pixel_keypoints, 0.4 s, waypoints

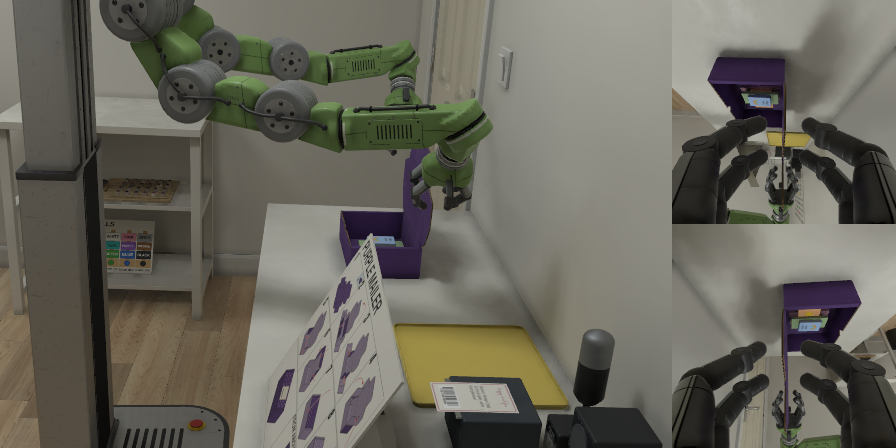R 195 -54 1561, -8 45 89, -100 -3 -8, 32, tips 19 -24 147, 18 24 147, -18 24 147, -18 -23 147. L 166 -186 1914, 0 92 -39, 100 3 9, 32, tips 18 24 147, 18 -24 147, -18 -24 147, -18 24 147. Base. Camera 689, 5 -94 -34

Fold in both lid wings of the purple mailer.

R609421514608467513585466513t500503500i500497500m500497500r500503500 L567332495578397495559396495t500497500i500503500m500503500r500496500 B500500500
